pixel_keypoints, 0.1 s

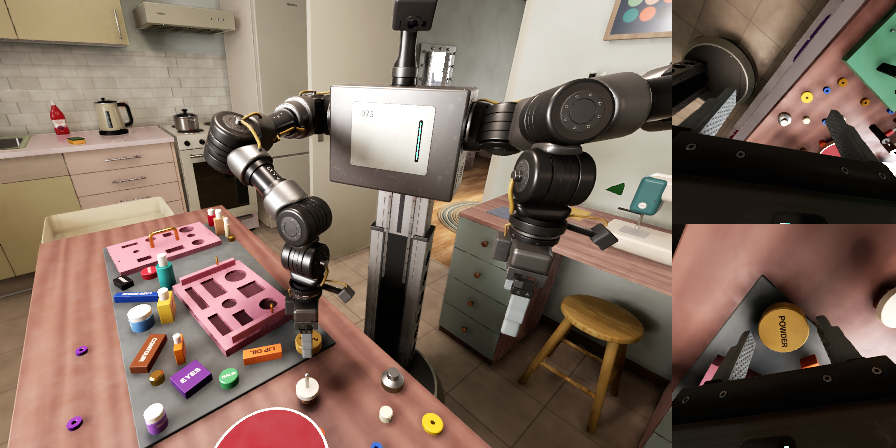R -62 252 719, -1 90 43, 5 43 -90, 75. L 280 127 514, -1 90 43, -46 38 -80, 110. Base. Camera 1413, 2 -90 -43

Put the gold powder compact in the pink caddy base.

R470604503 L694517500 B500500500
